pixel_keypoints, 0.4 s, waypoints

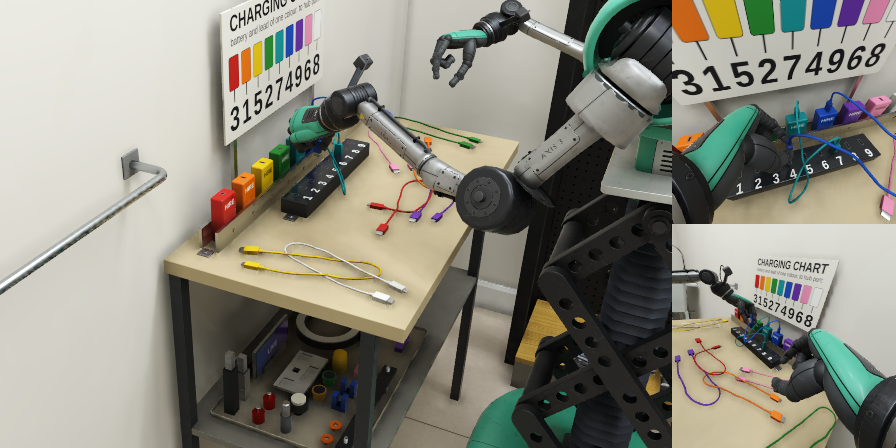R 239 -321 1746, -34 94 -8, -89 -35 -30, 14, tips 15 27 124, 15 67 126, 6 44 74, -10 40 66, -22 39 60. L -36 -159 1565, 13 46 88, 94 23 -26, 3, tips 13 -35 124, 16 -60 126, 7 -45 62, -10 -43 56, -22 -42 50. Base. Camera 744, 4 -87 -50

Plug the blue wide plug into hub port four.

R625205500t500500500i500500499m500500501r500500499l500500500 L470347508484397509476394508t503485495i502515495m500500500r500500500l500500500 B500500500
